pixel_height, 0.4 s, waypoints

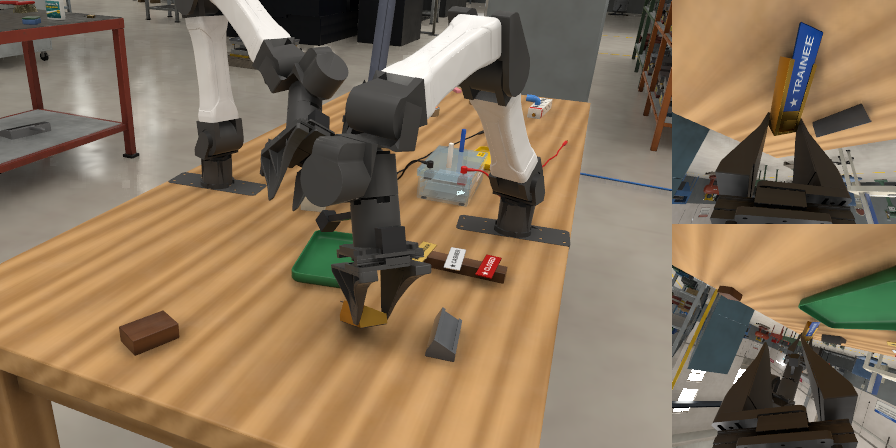R -67 352 868, 1 55 -83, 79 51 35, 42. L 58 409 640, 12 93 -34, 95 0 33, 36. Camera 454, 2 41 91, 100 -4 0

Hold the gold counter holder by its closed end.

R283197101500500500500 L369304055494500498490
